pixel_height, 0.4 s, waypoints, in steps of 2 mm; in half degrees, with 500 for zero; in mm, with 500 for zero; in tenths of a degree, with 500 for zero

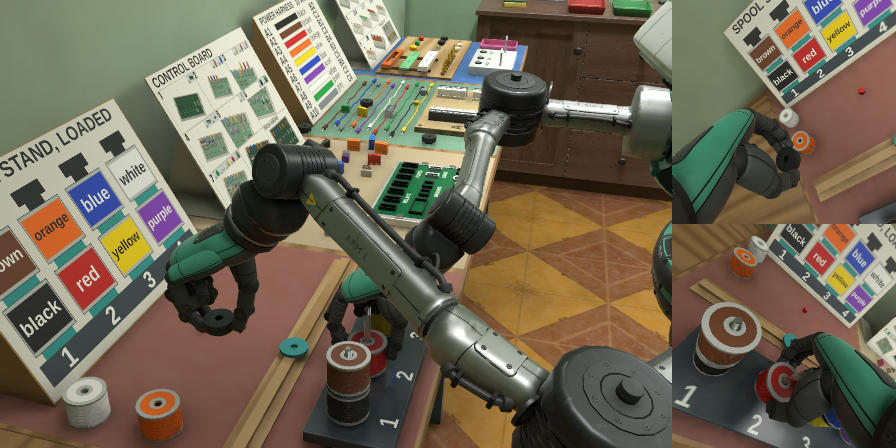R 40 580 754, 0 100 1, -94 0 33, 46, tips 15 15 124, 24 76 125, 6 76 125, -10 43 56, -22 41 51. L -129 460 648, 1 100 1, 95 0 -30, 27, tips 16 -24 124, 24 -65 125, 7 -66 125, -10 -43 56, -22 -42 51. Base. Camera 1436, 0 47 88, 100 0 0

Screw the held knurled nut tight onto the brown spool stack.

R366313452500498500510t500494500i500507500m500507500r500499501l500499501 L218316488500499500486t502486497i499507498m500507497r500500500l500500500 B500500500
